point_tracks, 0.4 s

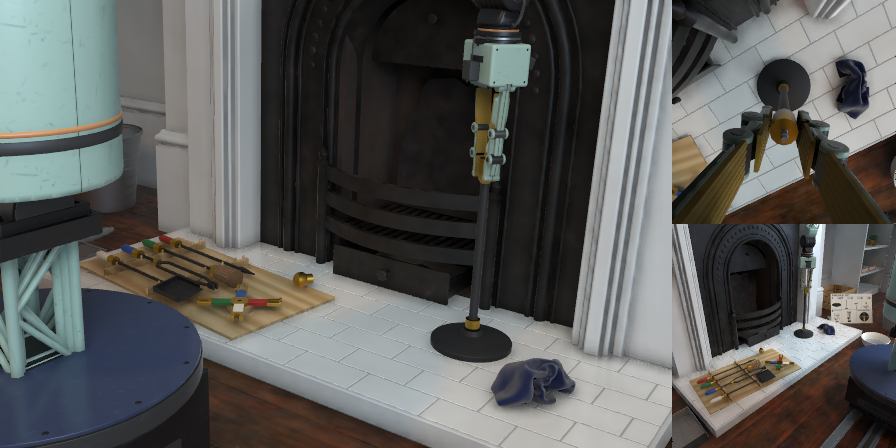R 295 -113 1601, -3 95 30, 30 29 -91, 30. Base. Camera 794, 3 -95 -30
0: (490.7, 104.5, 1.565)
1: (479.5, 162.6, 1.624)
2: (491.5, 168.4, 1.578)
base: (0.000, 0.000, 0.000)

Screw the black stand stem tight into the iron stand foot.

0: (491.2, 104.7, 1.565)
1: (486.5, 164.6, 1.610)
2: (484.9, 166.7, 1.591)
